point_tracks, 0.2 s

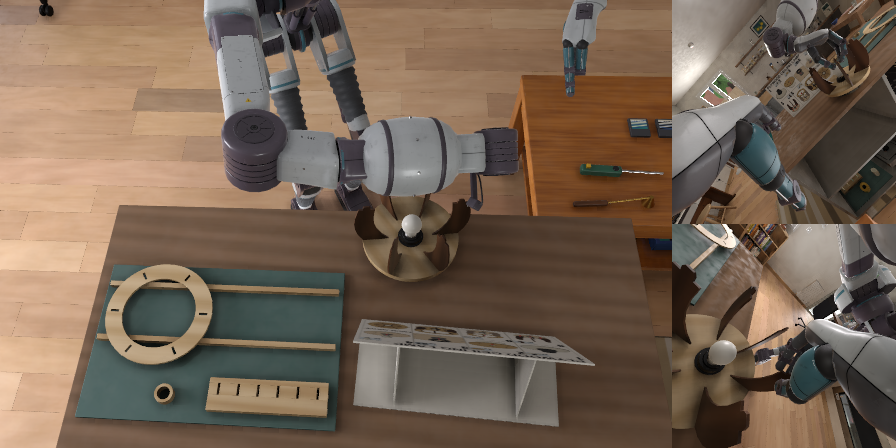R 208 -112 1466, 12 20 97, -92 -36 18, 14, tips 21 41 153, 34 76 154, 9 75 154. L 541 -340 1521, 13 78 61, 31 -62 72, 83, tips 21 14 152, 22 -125 154, 8 -54 93. Base. Camera 1394, -4 -51 -86
0: (430.6, 156.2, 1.349)
1: (436.9, 174.9, 1.463)
2: (422.1, 169.5, 1.469)
3: (0.021, 0.041, 0.153)
4: (0.034, 0.076, 0.154)
5: (0.009, 0.075, 0.154)
10: (576.5, 24.1, 1.448)
11: (572.5, 64.6, 1.558)
12: (570.2, 85.1, 1.484)
13: (0.021, 0.014, 0.152)
14: (0.022, -0.125, 0.154)
15: (0.008, -0.054, 0.093)
base: (0.000, 0.000, 0.000)

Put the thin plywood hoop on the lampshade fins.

0: (431.0, 152.9, 1.340)
1: (437.5, 172.0, 1.453)
2: (422.4, 166.5, 1.460)
3: (0.021, 0.040, 0.154)
4: (0.034, 0.076, 0.155)
10: (576.4, 24.1, 1.448)
11: (572.5, 64.6, 1.558)
12: (570.2, 85.1, 1.484)
13: (0.022, 0.013, 0.152)
14: (0.022, -0.129, 0.153)
